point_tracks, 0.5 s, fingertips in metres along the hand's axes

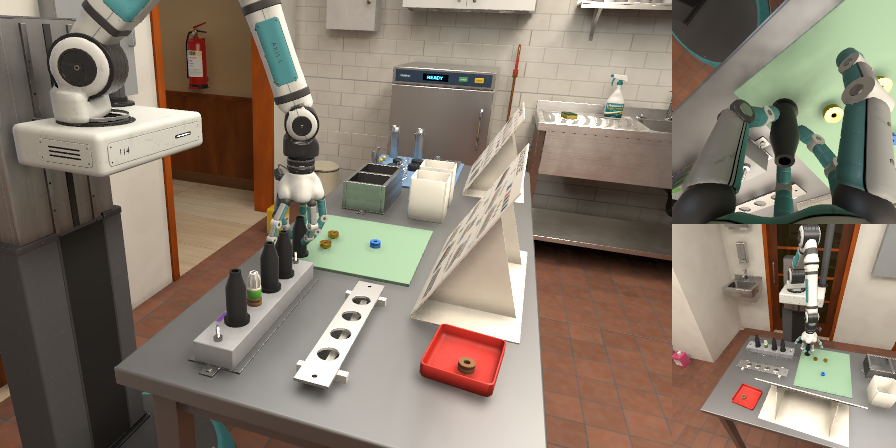R -81 25 1125, -4 93 36, 94 15 -29, 29, tips 0 -23 147, 90 -29 145, 13 19 147, -13 17 146, -89 -29 145. Base. Camera 1348, 4 -93 -36
0: (299.6, 182.9, 1.082)
1: (288.7, 232.6, 1.132)
2: (308.9, 236.1, 1.118)
3 thumb: (0.000, -0.023, 0.147)
4 index: (0.090, -0.029, 0.145)
5 middle: (0.013, 0.019, 0.147)
6 ring: (-0.013, 0.017, 0.146)
7 little: (-0.089, -0.029, 0.145)
base: (0.000, 0.000, 0.000)

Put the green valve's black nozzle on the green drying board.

0: (299.4, 183.5, 1.082)
1: (285.4, 232.6, 1.134)
2: (311.8, 237.3, 1.116)
3 thumb: (0.000, -0.031, 0.146)
4 index: (0.105, -0.034, 0.135)
5 middle: (0.018, 0.025, 0.146)
6 ring: (-0.018, 0.024, 0.146)
7 little: (-0.104, -0.034, 0.136)
